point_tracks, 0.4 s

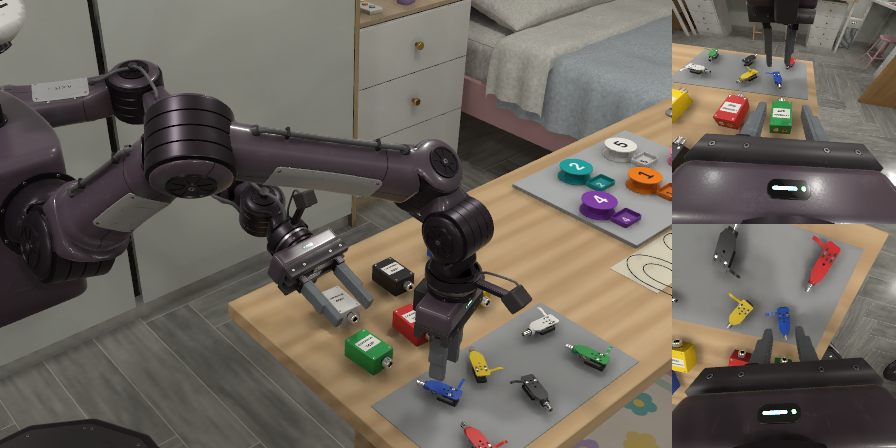R 144 182 1087, 0 84 54, -52 46 -72, 32. L 20 119 1172, 64 68 -36, -73 37 -58, 50. Camera 803, 0 -84 -54
0: (450.7, 287.9, 1.022)
1: (451.7, 349.0, 1.106)
2: (434.9, 371.9, 1.068)
10: (296.8, 248.4, 1.215)
11: (331.0, 317.1, 1.151)
12: (366.0, 296.3, 1.192)

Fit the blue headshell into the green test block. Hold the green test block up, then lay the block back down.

0: (449.7, 293.2, 1.027)
1: (450.8, 353.6, 1.110)
2: (434.1, 376.6, 1.073)
10: (296.8, 252.7, 1.219)
11: (330.9, 321.4, 1.155)
12: (365.8, 300.5, 1.196)
